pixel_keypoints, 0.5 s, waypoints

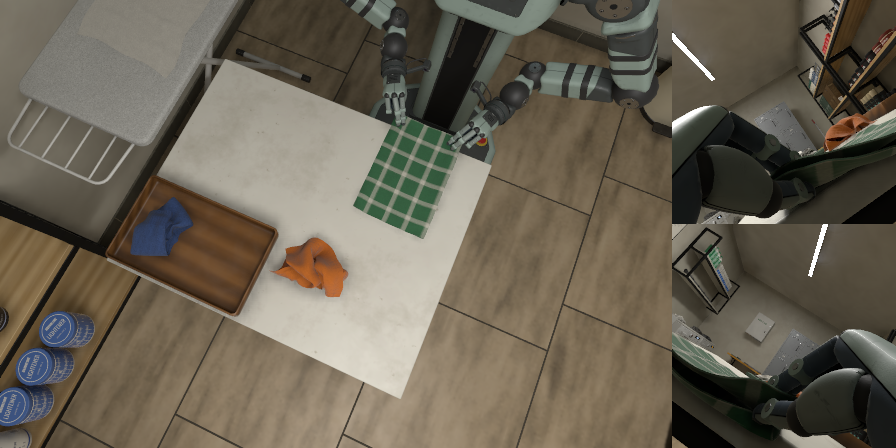R 161 -259 1157, 11 94 32, -20 33 -92, 0, tips 13 31 106, 20 42 105, 7 42 107, -8 35 48. L 290 -197 1138, -69 60 41, 29 -29 91, 0, tips 12 -29 106, 21 -41 105, 6 -42 106, -8 -35 48. Base. Camera 1065, -1 -27 -96

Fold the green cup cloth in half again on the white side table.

R560265481t502524491i497490496m497489493r500501499 L657324481t501484495i497507497m499507496r500500499 B500500500
